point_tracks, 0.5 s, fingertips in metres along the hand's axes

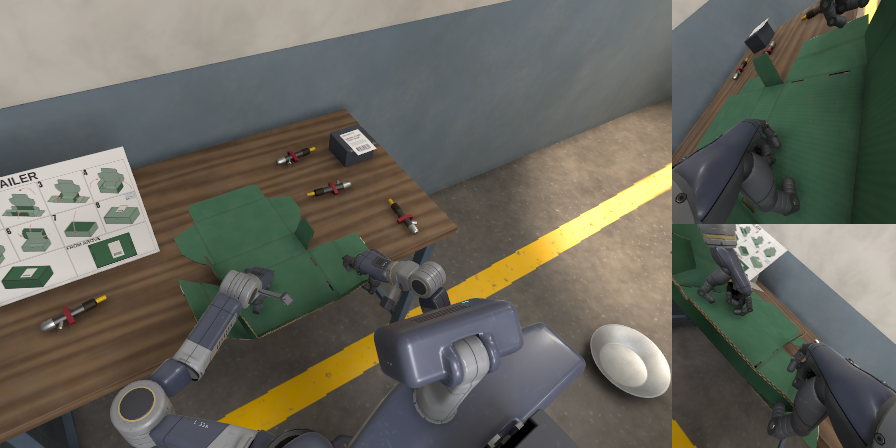R 53 147 1265, -34 44 83, -70 -71 9, 30, tips 16 16 107, 16 78 107, 6 43 74, -10 40 66, -22 39 60. L -191 197 1248, -9 65 76, -22 73 -65, 29, tips 16 -16 107, 16 -78 108, 6 -43 74, -10 -40 67, -22 -39 60. Base. Camera 1085, 9 -65 -75
0: (372.8, 261.2, 1.165)
1: (361.0, 284.3, 1.262)
2: (348.1, 271.0, 1.267)
3 thumb: (0.016, 0.016, 0.107)
4 index: (0.016, 0.078, 0.107)
5 middle: (0.006, 0.043, 0.074)
6 ring: (-0.010, 0.040, 0.066)
7 little: (-0.022, 0.039, 0.060)
10: (262.1, 271.2, 1.157)
11: (260.2, 304.7, 1.232)
12: (266.1, 289.4, 1.264)
13 thumb: (0.016, -0.016, 0.107)
14 index: (0.016, -0.078, 0.108)
15 middle: (0.006, -0.043, 0.074)
16 ring: (-0.010, -0.040, 0.067)
17 little: (-0.022, -0.039, 0.060)
base: (0.000, 0.000, 0.000)

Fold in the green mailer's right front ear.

0: (358.9, 245.9, 1.175)
1: (349.9, 272.8, 1.268)
2: (333.6, 264.2, 1.264)
3 thumb: (0.015, 0.016, 0.107)
4 index: (0.016, 0.078, 0.108)
7 little: (-0.021, 0.039, 0.059)
10: (261.8, 273.0, 1.162)
11: (259.6, 307.0, 1.235)
12: (266.0, 290.5, 1.270)
13 thumb: (0.018, -0.013, 0.107)
14 index: (0.015, -0.081, 0.109)
16 ring: (-0.010, -0.040, 0.066)
17 little: (-0.021, -0.039, 0.059)
